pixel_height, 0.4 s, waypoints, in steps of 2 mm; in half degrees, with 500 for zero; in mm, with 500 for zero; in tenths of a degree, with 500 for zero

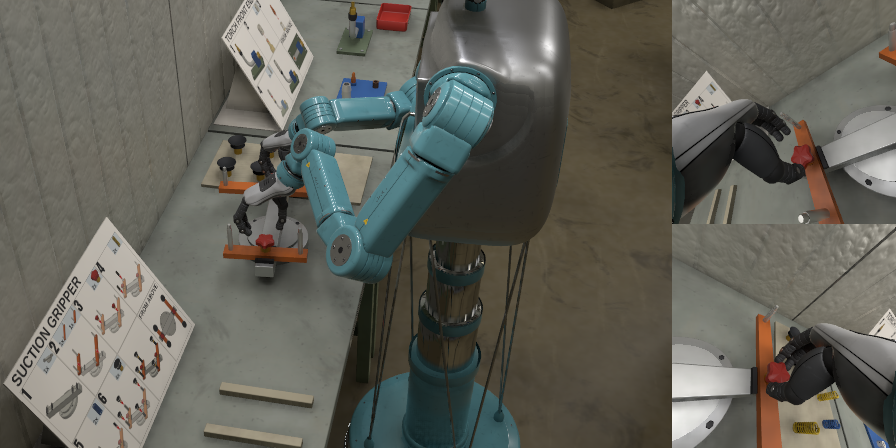R -121 1222 1689, -1 100 0, -79 0 61, 30, tips 15 23 124, 24 68 125, 6 68 125. L -139 1186 1459, 0 100 0, 99 0 16, 50, tips 15 -14 124, 24 -79 126, 6 -79 126. Base. Camera 2167, 1 63 78, 100 -1 0

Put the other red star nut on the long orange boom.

R277175472501499499487t500499500i500501500m500501500 L263228486500492500499t500500500i500500500m500501500 B500500500
